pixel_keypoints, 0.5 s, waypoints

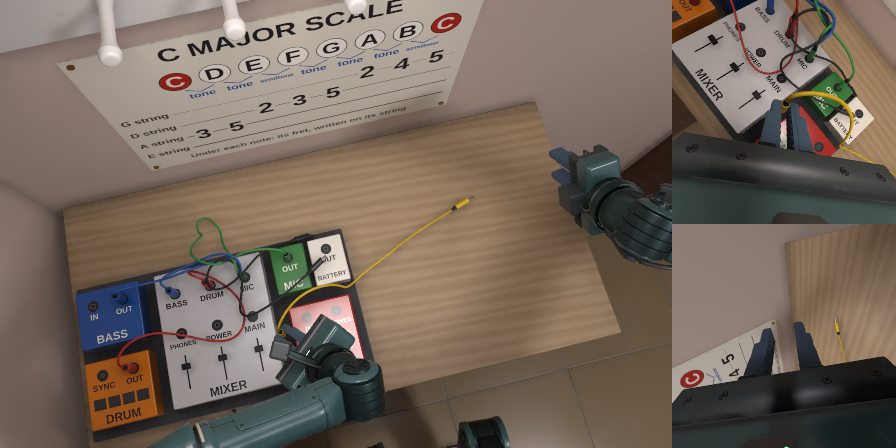R 340 -89 860, -16 -46 87, 29 82 49, 26. L -78 176 886, -52 -16 84, 58 -79 21, 9. Base. Camera 1039, -1 -27 -96

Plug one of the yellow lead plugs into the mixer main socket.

R767460500 L461693548428644537420659539
